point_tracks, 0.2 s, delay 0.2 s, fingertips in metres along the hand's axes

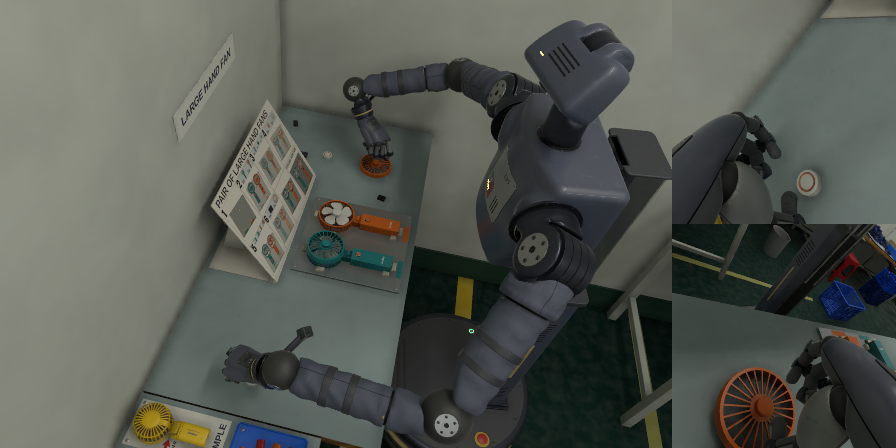R 130 -220 1652, -3 67 74, 65 58 -49, 23, tips 16 20 107, 17 72 107, 6 44 74, -10 40 66, -21 39 59. L -196 339 1170, -8 63 77, 82 49 -31, 23, tips 17 -20 106, 16 -73 108, 6 -44 74, -10 -40 66, -22 -39 60. Base. Camera 1169, 6 -64 -76
0: (379.3, 123.7, 1.563)
1: (371.1, 150.7, 1.663)
2: (380.3, 157.6, 1.642)
3 thumb: (0.016, 0.020, 0.107)
4 index: (0.017, 0.072, 0.107)
5 middle: (0.006, 0.044, 0.074)
6 ring: (-0.010, 0.040, 0.066)
7 little: (-0.021, 0.039, 0.059)
10: (245.7, 349.6, 1.077)
11: (255.7, 378.5, 1.163)
12: (241.1, 367.5, 1.176)
13 thumb: (0.017, -0.020, 0.106)
14 index: (0.016, -0.073, 0.108)
15 middle: (0.006, -0.044, 0.074)
16 ring: (-0.010, -0.040, 0.066)
17 little: (-0.022, -0.039, 0.060)
base: (0.000, 0.000, 0.000)

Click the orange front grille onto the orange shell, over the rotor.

0: (379.1, 124.4, 1.566)
1: (371.9, 152.1, 1.663)
2: (379.1, 157.5, 1.647)
3 thumb: (0.017, 0.025, 0.105)
4 index: (0.017, 0.066, 0.106)
5 middle: (0.006, 0.043, 0.073)
6 ring: (-0.010, 0.040, 0.065)
7 little: (-0.021, 0.039, 0.058)
10: (245.7, 349.6, 1.077)
11: (255.8, 378.5, 1.163)
12: (241.1, 367.5, 1.176)
14 index: (0.017, -0.073, 0.108)
15 middle: (0.006, -0.043, 0.074)
17 little: (-0.021, -0.039, 0.060)
